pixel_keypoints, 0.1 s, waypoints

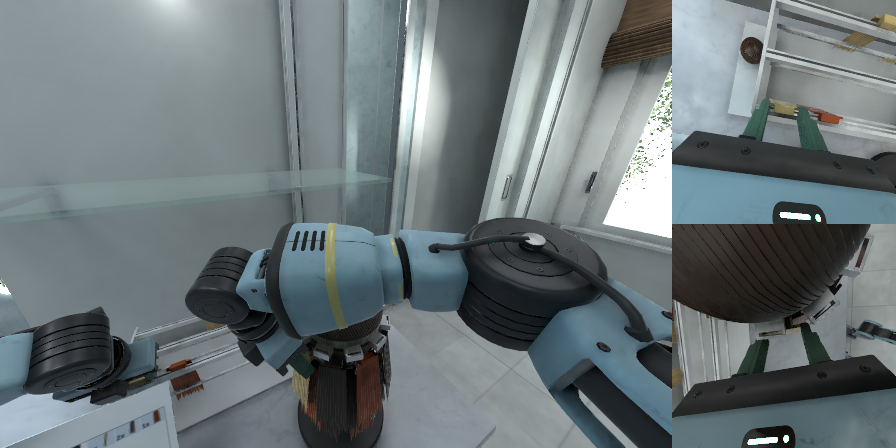R -66 234 391, 32 77 56, 64 26 -73, 45. L -391 302 438, -24 66 71, 88 -15 44, 39. Base. Camera 597, 0 -94 -34

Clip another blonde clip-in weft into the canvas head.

R428645500453684490469716512 L272710505320718504282739505 B500500500
